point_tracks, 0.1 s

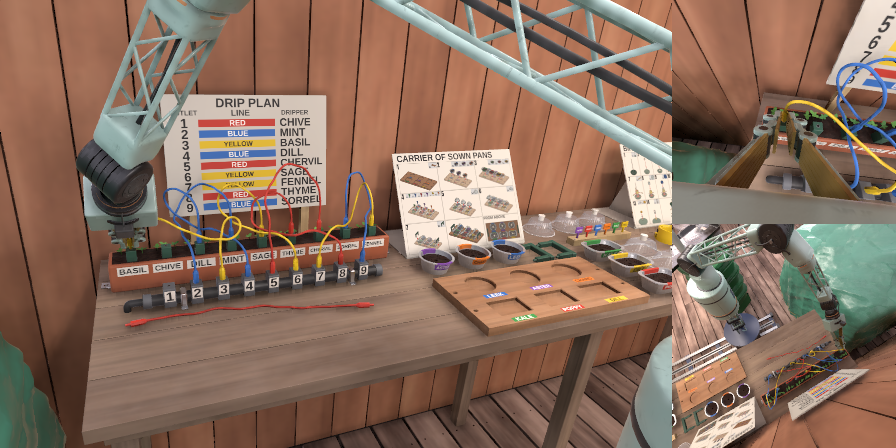R -459 31 1071, -31 36 88, 93 -8 36, 11. Base. Camera 602, 6 -92 -38
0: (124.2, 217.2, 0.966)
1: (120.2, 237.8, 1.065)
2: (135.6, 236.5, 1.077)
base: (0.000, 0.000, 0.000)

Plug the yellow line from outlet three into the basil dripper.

0: (124.6, 222.2, 0.969)
1: (123.5, 242.1, 1.071)
2: (133.3, 241.3, 1.078)
